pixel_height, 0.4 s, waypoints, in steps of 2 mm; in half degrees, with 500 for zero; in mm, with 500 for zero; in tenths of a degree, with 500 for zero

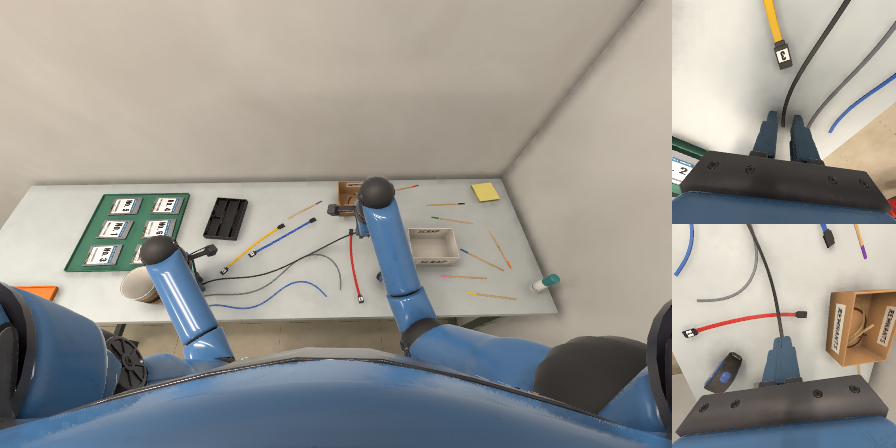R 72 685 386, -6 99 15, -15 -16 98, 0. L -410 783 257, -4 100 -2, 42 0 -91, 22. Base. Camera 1596, 0 86 51, 100 0 0

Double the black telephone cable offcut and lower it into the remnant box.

R360230455500500500501 L197284406500500500478 B500500500
